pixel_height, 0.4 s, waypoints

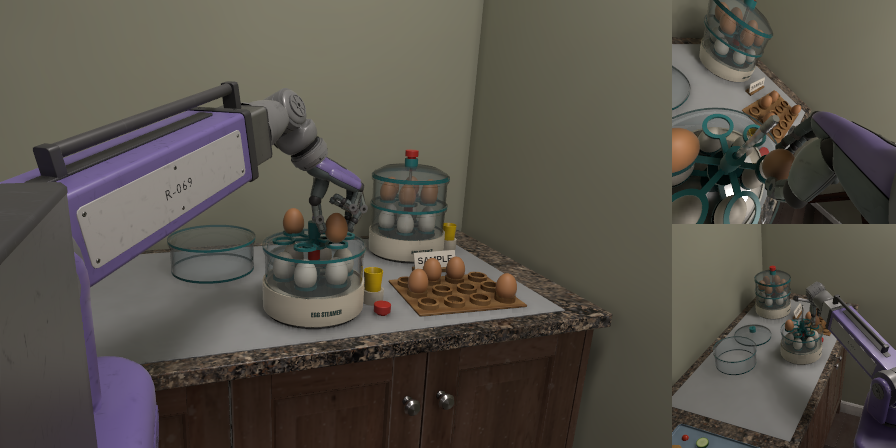R 11 254 893, 1 100 0, 93 -1 37, 36, tips 15 18 122, 24 68 123, 7 69 123, -8 29 64, -17 31 56. Base. Camera 440, 1 27 96, 100 -3 0

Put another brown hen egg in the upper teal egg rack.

R338229175499500501485t502511498i499495500m500495499r500500499l500500501
